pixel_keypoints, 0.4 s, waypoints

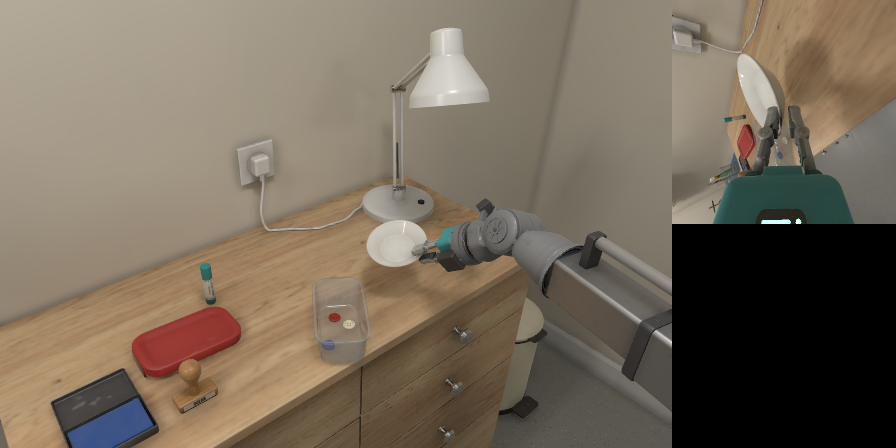R 151 53 940, -55 20 81, 67 68 29, 10. Camera 1549, -1 -85 -53

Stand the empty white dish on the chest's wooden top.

R645518518585537507591551502
